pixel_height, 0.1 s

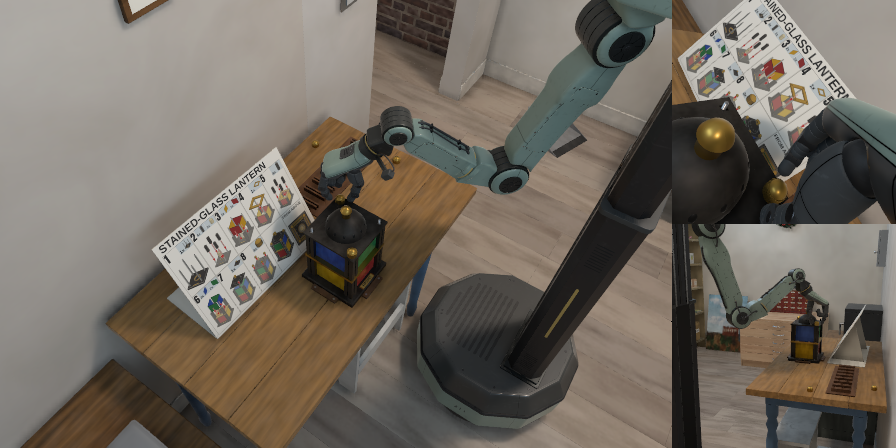R 15 1064 916, 0 100 0, -100 0 10, 21, tips 20 29 149, 21 84 150, 8 54 88, -13 49 79. Base. Camera 1285, 0 79 61, 100 -1 0

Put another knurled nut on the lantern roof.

R339194224500500500501t500499500i499501500m500499501r500500500 B500500500
